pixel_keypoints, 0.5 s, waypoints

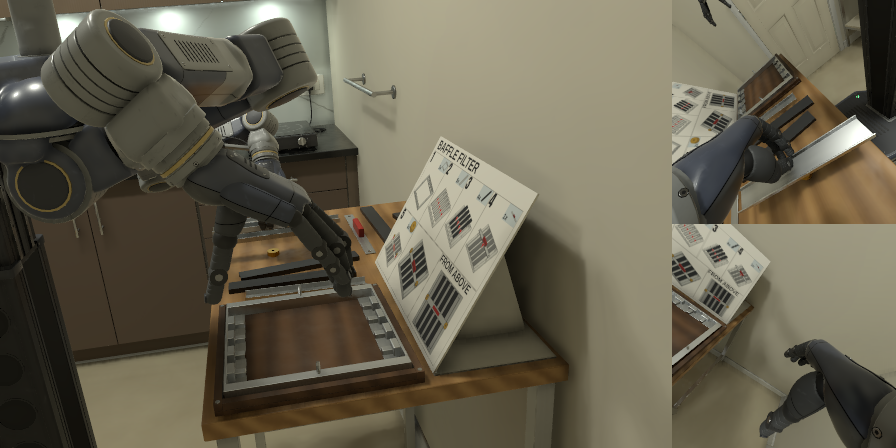R -56 56 543, 7 94 34, 98 -12 14, 96, tips 15 -12 123, 21 106 124, 4 106 125, -13 107 122, -28 104 102. L -155 -3 1289, 7 94 34, -16 -33 93, 0, tips 15 -42 124, 24 -54 125, 7 -54 124, -10 -43 56, -22 -42 51. Base. Camera 1370, -7 -94 -34

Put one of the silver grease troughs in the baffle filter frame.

R426402498t500500500 L444457338450543344450548342t501486495i498507497m499506497r500500500l501500501 B500500500
